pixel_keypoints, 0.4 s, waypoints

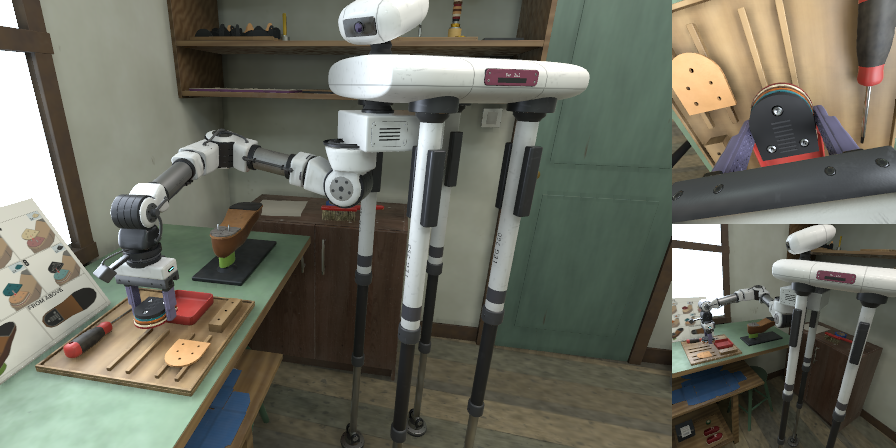R -385 186 793, -1 93 36, -98 -7 17, 68. Base. Camera 521, 2 -94 -35

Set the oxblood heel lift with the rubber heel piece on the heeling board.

R309561504335640504301633502 B500500500
